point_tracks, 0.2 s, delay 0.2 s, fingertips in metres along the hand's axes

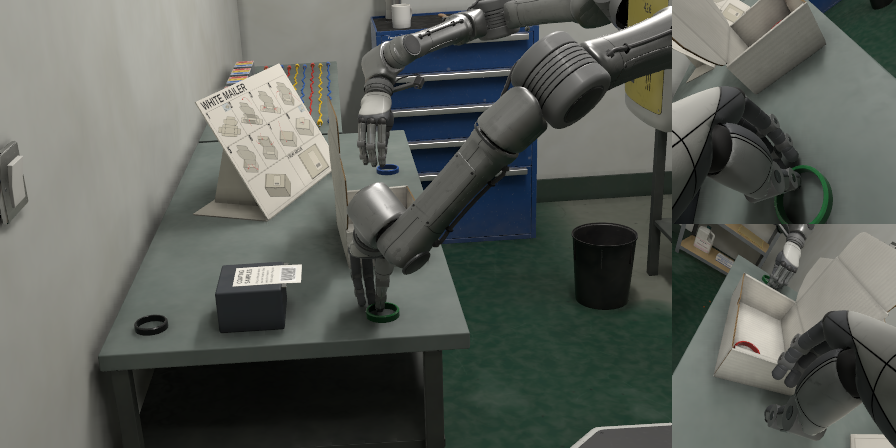R 97 -143 2013, 2 98 19, -26 19 -95, 28, tips 15 29 134, 25 72 135, 7 73 135, -12 73 131. L 73 130 1579, 5 92 38, 16 37 -91, 5, tips 16 -39 135, 25 -64 135, 6 -56 135, -12 -55 132. Base. Camera 1580, -6 -93 -35
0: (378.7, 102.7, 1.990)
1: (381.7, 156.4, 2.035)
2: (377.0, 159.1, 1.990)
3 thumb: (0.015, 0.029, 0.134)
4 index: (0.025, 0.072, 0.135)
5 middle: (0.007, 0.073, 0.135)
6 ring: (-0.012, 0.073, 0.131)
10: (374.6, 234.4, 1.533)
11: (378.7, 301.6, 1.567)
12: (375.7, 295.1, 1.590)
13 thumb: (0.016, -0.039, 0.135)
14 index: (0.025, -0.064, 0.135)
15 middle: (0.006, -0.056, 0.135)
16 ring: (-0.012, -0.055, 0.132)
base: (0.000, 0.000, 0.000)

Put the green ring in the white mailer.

0: (378.1, 103.0, 1.990)
1: (381.2, 156.7, 2.035)
2: (376.5, 159.3, 1.990)
3 thumb: (0.015, 0.030, 0.134)
10: (374.3, 214.0, 1.523)
11: (378.1, 281.2, 1.560)
12: (375.8, 276.2, 1.579)
13 thumb: (0.018, -0.055, 0.130)
14 index: (0.024, -0.056, 0.133)
15 middle: (0.006, -0.050, 0.133)
16 ring: (-0.012, -0.054, 0.132)
